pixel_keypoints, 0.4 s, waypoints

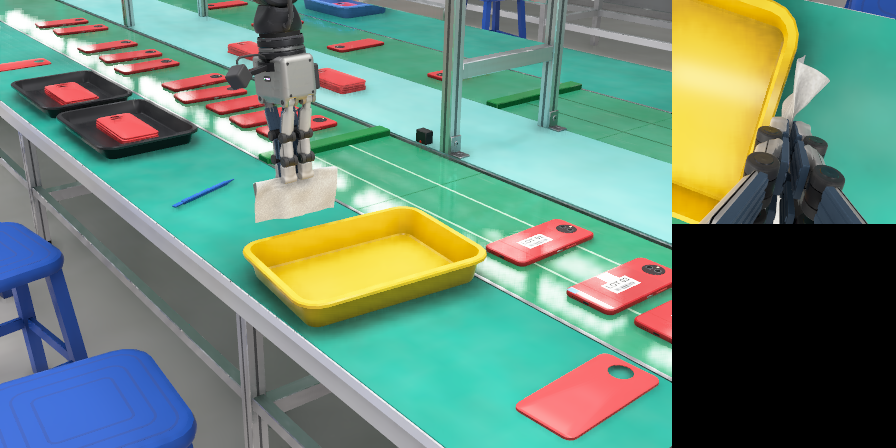R -60 -81 1222, 9 95 30, -55 -20 81, 2. Camera 1303, -1 -91 -41

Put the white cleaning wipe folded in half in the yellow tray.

R451312497466438499459435496
